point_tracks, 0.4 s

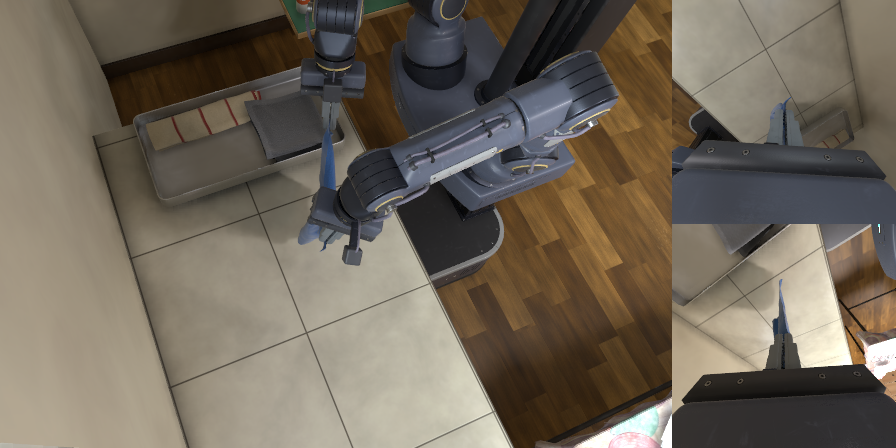R -12 -193 1076, -7 65 75, 100 5 5, 2. L -14 20 987, -32 36 88, -93 -30 -22, 3. Base. Camera 1230, 7 -38 -92
0: (332.7, 65.6, 0.985)
1: (322.8, 120.1, 1.075)
2: (334.3, 120.8, 1.076)
10: (350.8, 207.7, 0.882)
11: (320.7, 232.4, 0.985)
12: (333.1, 236.3, 0.990)
base: (0.000, 0.000, 0.000)

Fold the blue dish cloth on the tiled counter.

0: (332.7, 65.4, 0.985)
1: (323.2, 120.1, 1.075)
2: (333.9, 120.7, 1.076)
10: (350.8, 207.6, 0.882)
11: (319.8, 232.1, 0.985)
12: (333.9, 236.5, 0.990)
